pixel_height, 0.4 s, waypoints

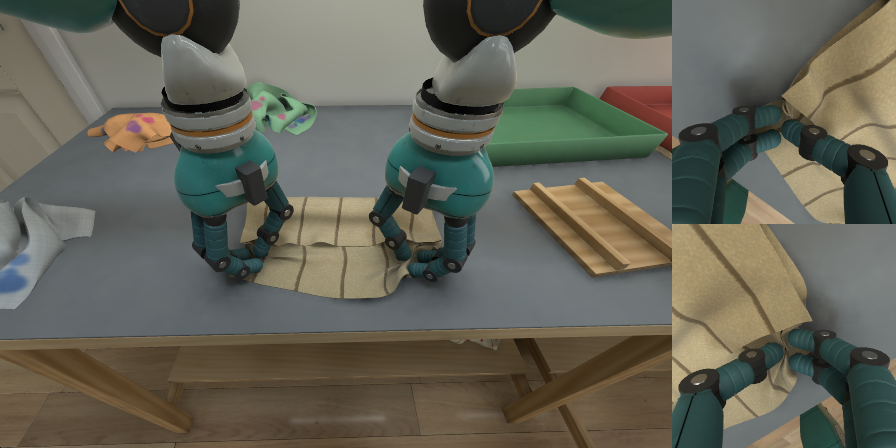R 86 250 198, 0 100 -1, 79 0 -61, 4, tips 0 -9 141, 12 11 143, -12 11 143. L -93 250 203, 0 100 0, 68 0 73, 0, tips 0 7 139, 12 -10 143, -12 -10 143. Base. Head 0 45. Camera 264, 0 71 71, 100 0 0

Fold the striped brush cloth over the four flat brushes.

R409255013500500500506t500494503i500503502m500503502 L255252014500500500508t500507505i500497502m500496503 B500500500 E499499
